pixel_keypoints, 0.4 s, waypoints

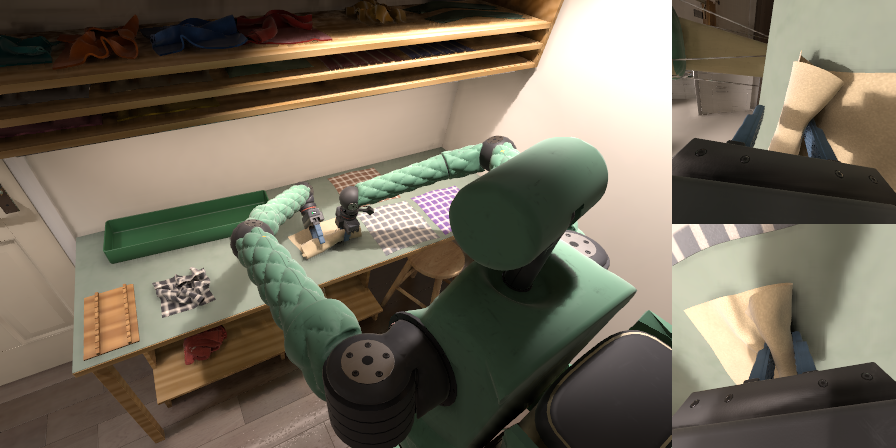R 34 45 1460, -10 65 75, 44 71 -56, 24. L -62 70 1404, 33 93 -15, -29 25 92, 54. Base. Camera 1045, 4 -74 -68

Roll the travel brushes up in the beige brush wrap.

R508479509506511497510518499 L473482482478526504484527496 B500500500
